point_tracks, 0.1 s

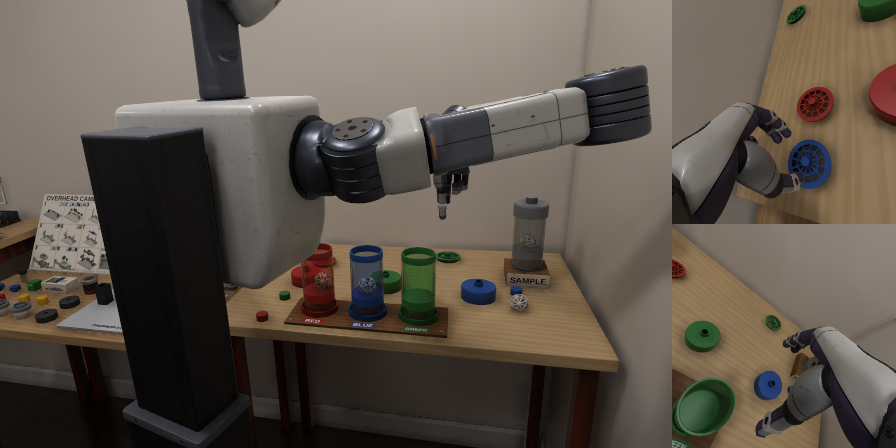R 250 -41 1079, 6 94 34, 23 -34 91, 96, tips 15 -12 123, 24 106 124, 7 107 125, -10 41 66, -22 40 60. L -150 49 1507, 5 95 30, -96 13 -25, 48, tips 15 -15 125, 24 -78 126, 7 -79 125, -10 -40 66, -22 -39 60. Base. Camera 1391, -5 -95 -30
0: (443.4, 154.4, 1.038)
1: (441.8, 213.3, 1.026)
2: (442.8, 198.0, 1.132)
3: (0.015, -0.012, 0.123)
4: (0.024, 0.106, 0.124)
5: (0.007, 0.107, 0.125)
6: (-0.010, 0.041, 0.066)
7: (-0.022, 0.040, 0.060)
10: (286.0, 202.4, 1.471)
11: (278.7, 239.4, 1.499)
12: (299.4, 236.5, 1.516)
13: (0.015, -0.015, 0.125)
14: (0.024, -0.078, 0.126)
15: (0.007, -0.079, 0.125)
16: (-0.010, -0.040, 0.066)
17: (-0.022, -0.039, 0.060)
base: (0.000, 0.000, 0.000)

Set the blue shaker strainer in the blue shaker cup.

0: (443.4, 154.4, 1.039)
1: (441.8, 213.3, 1.026)
2: (442.8, 198.0, 1.132)
4: (0.025, 0.106, 0.124)
10: (286.7, 209.9, 1.479)
11: (280.9, 246.4, 1.508)
12: (298.5, 243.8, 1.522)
13: (0.015, -0.019, 0.125)
14: (0.024, -0.073, 0.126)
15: (0.007, -0.074, 0.125)
17: (-0.021, -0.039, 0.060)
